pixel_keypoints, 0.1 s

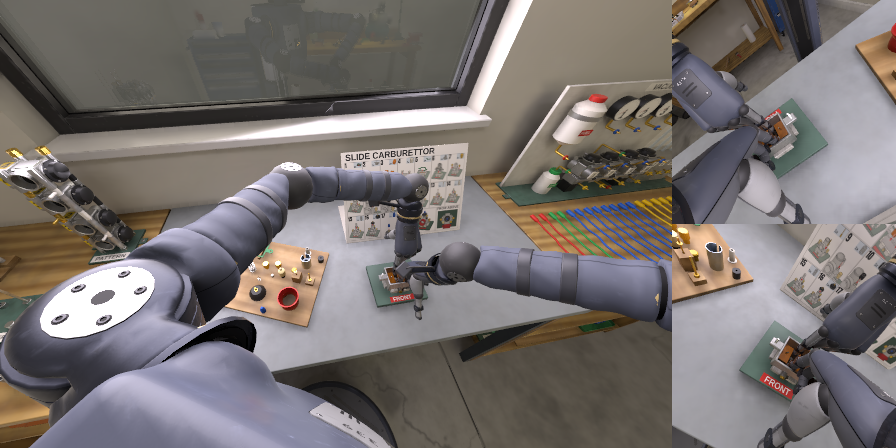R 191 192 595, -4 88 48, -17 -47 86, 71, tips 15 -12 123, 15 104 124, 6 44 74, -10 40 66, -21 40 59. L 169 92 690, -13 47 88, -11 -88 45, 72, tips 15 12 123, 15 -106 124, 6 -44 75, -9 -40 66, -21 -39 59. Base. Head 32 48. Camera 629, 0 -67 -74

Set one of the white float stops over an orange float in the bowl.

R580553506578630500562587510t500500500i500501500m500500500r500500499l500500500 L569520504550526500556564507t500499500i500500500m500500500r500500499l500500500 B500500500
